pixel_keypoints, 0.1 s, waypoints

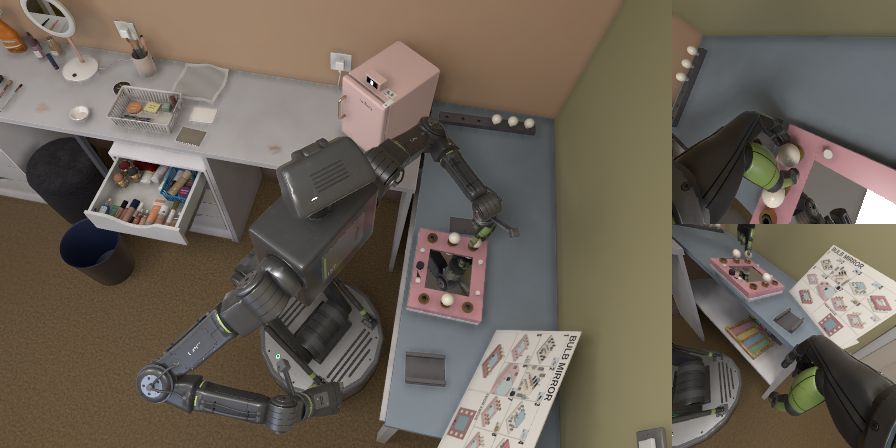R -27 441 1269, -2 24 97, 98 -18 6, 26, tips 15 18 124, 15 75 126, 6 43 74, -10 40 66, -21 39 59. L 454 52 1527, -26 67 69, -68 38 -62, 43, tips 15 -17 124, 24 -76 125, 6 -76 125, -10 -40 66, -21 -39 60. Base. Camera 1441, 0 -49 -87

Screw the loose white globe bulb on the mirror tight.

R489751500480747500500741500t500500500i500500500m500500500r500500500l499500500 L657484500635528502643518498t500501500i500499500m500500500r500500500l500500500 B500500500
